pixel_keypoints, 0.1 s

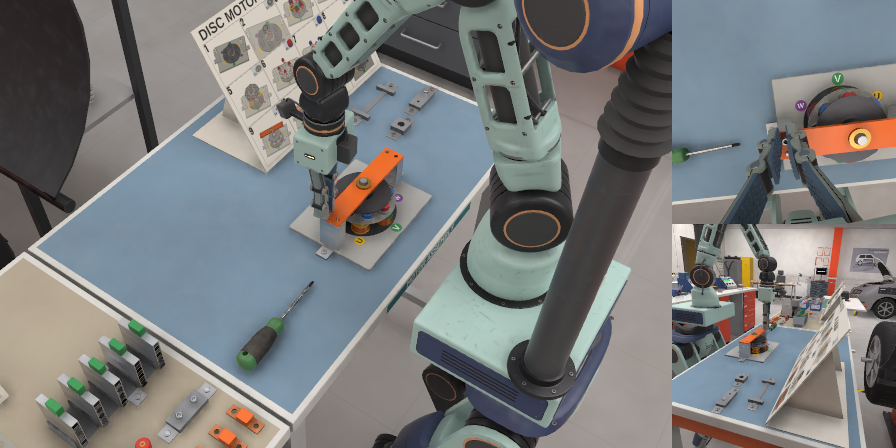R -20 -32 1294, -1 67 74, 45 -66 60, 9. Base. Camera 1039, 1 -67 -75

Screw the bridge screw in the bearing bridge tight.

R488391502483473505493465498 B500500500
